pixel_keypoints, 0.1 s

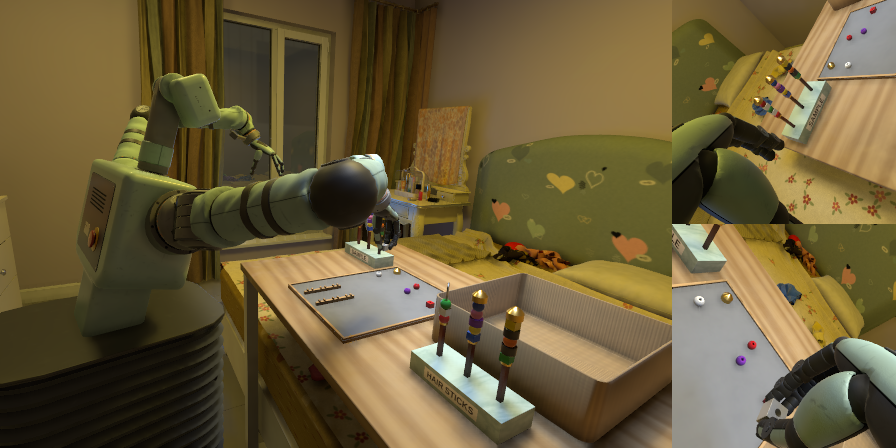R 115 51 863, -5 97 23, 75 -11 65, 11, tips 12 27 105, 18 50 106, 4 52 105. L -245 -179 1257, -5 97 23, -100 -4 -5, 81, tips 13 10 103, 18 -89 104, 3 -90 105. Base. Camera 1209, 5 -97 -23

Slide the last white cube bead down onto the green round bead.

R565450431557528437563526429t502513496i499491497m501497499 L430370500416422500444423500 B500500500
